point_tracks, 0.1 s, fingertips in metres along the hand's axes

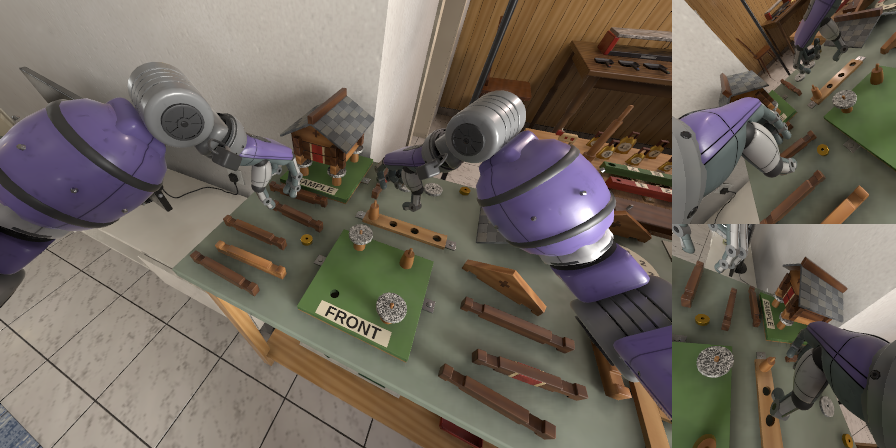R 120 -54 514, 1 66 75, -52 -64 57, 36, tips 15 12 112, 15 83 113, 6 43 74, -10 40 66. L -105 -53 471, 0 67 74, -63 57 -52, 32, tips 15 -24 124, 24 -70 126, 6 -70 125, -10 -40 66. Base. Head 0 48. Camera 442, 0 -67 -74
0: (405.1, 144.6, 0.424)
1: (402.3, 204.9, 0.498)
2: (384.5, 189.0, 0.530)
3 thumb: (0.015, 0.012, 0.112)
4 index: (0.015, 0.083, 0.113)
5 middle: (0.006, 0.043, 0.074)
6 ring: (-0.010, 0.040, 0.066)
10: (266.4, 135.5, 0.382)
11: (268.6, 202.1, 0.458)
12: (289.2, 188.0, 0.485)
13 thumb: (0.015, -0.024, 0.124)
14 index: (0.024, -0.070, 0.126)
15 middle: (0.006, -0.070, 0.125)
16 ring: (-0.010, -0.040, 0.066)
base: (0.000, 0.000, 0.000)
head: (0.000, 0.837)

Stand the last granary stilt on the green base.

0: (423.1, 132.3, 0.448)
1: (417.4, 191.9, 0.522)
2: (400.4, 176.8, 0.555)
3 thumb: (0.015, 0.012, 0.111)
4 index: (0.015, 0.083, 0.114)
10: (299.5, 134.1, 0.395)
11: (296.5, 199.0, 0.471)
12: (315.0, 185.3, 0.498)
13 thumb: (0.015, -0.023, 0.124)
